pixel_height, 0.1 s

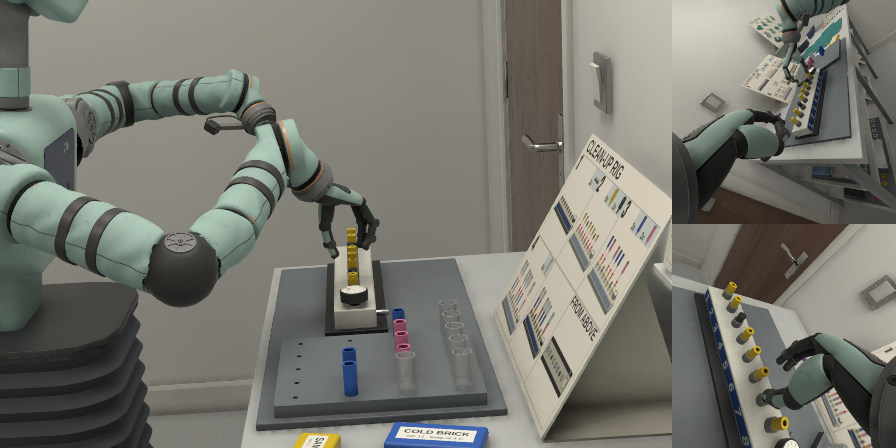R -14 466 1616, 6 100 4, 84 -7 53, 37, tips 13 14 104, 20 64 105, 5 64 105. L -120 431 1946, 17 97 -20, -62 26 74, 0, tips 28 -65 80, 24 -92 102, 5 -34 53. Base. Camera 576, -2 26 97, 100 7 0

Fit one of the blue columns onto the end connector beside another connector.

R348255109499504500501t500500500i500500500m500500500 L285179145500500500500t500499500i500500500m500499500 B500500500
